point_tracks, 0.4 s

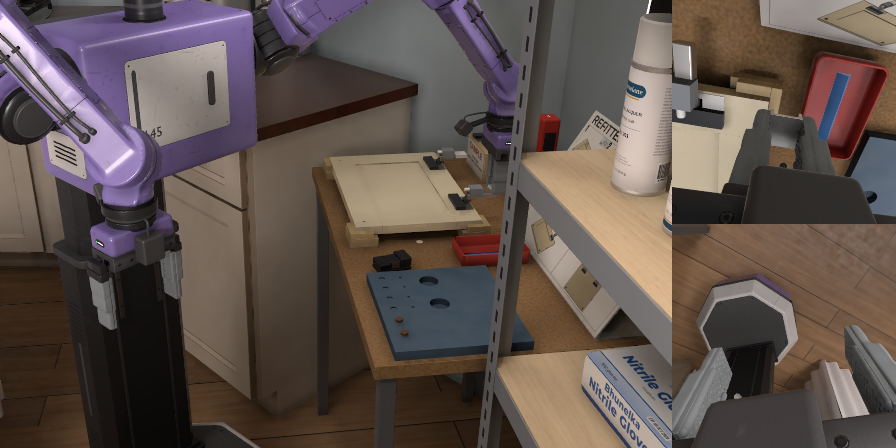R -262 105 1071, -1 90 44, -67 32 -66, 94. L 327 -80 1625, -1 90 44, 14 44 -89, 23. Base. Camera 1548, 1 -90 -44
0: (130.7, 220.9, 1.018)
1: (174.4, 285.2, 1.109)
2: (103.3, 318.1, 1.033)
10: (501.3, 128.0, 1.572)
11: (498.7, 188.1, 1.606)
12: (491.9, 179.9, 1.644)
base: (0.000, 0.000, 0.000)

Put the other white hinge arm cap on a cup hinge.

10: (495.7, 122.2, 1.671)
11: (491.6, 176.8, 1.715)
12: (488.7, 173.3, 1.733)
